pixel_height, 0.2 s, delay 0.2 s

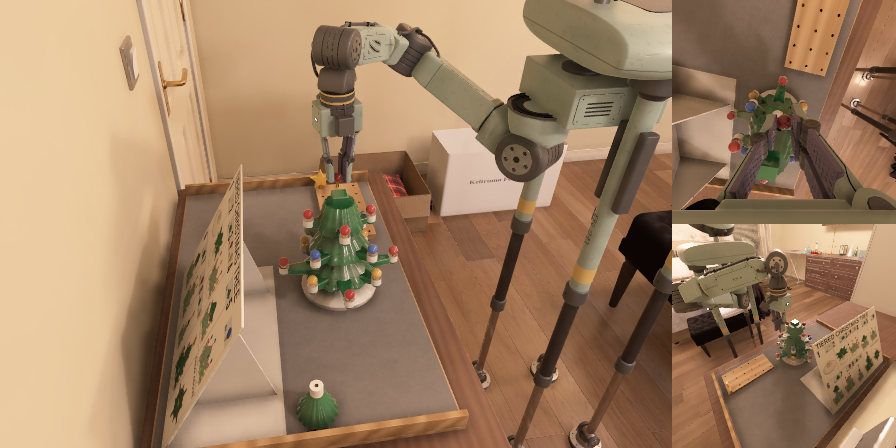R 4 514 882, 1 100 1, 93 -1 36, 17. Base. Camera 756, 0 59 81, 100 0 0

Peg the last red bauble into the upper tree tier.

R335176242499495501494 B500500500
